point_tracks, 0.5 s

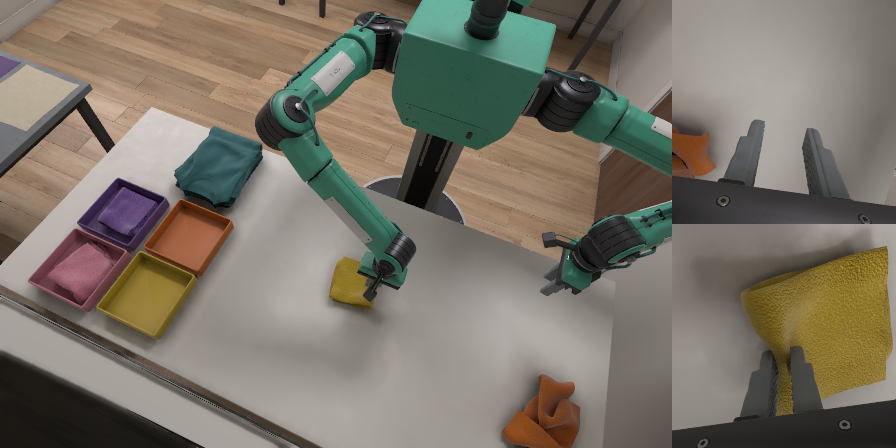R 98 158 1073, -17 45 88, -92 -39 2, 12. L 496 138 933, -16 53 83, 47 -70 54, 34. Base. Camera 1049, 4 -50 -86
0: (384.0, 266.3, 0.968)
1: (377.0, 284.5, 1.073)
2: (366.0, 279.9, 1.074)
10: (582.8, 259.1, 0.833)
11: (549.9, 273.5, 0.948)
12: (545.6, 291.5, 0.919)
base: (0.000, 0.000, 0.000)

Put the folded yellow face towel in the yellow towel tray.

0: (387.9, 262.7, 0.938)
1: (379.7, 281.5, 1.043)
2: (369.5, 277.1, 1.044)
10: (582.6, 259.0, 0.833)
11: (549.8, 273.5, 0.948)
12: (545.5, 291.5, 0.919)
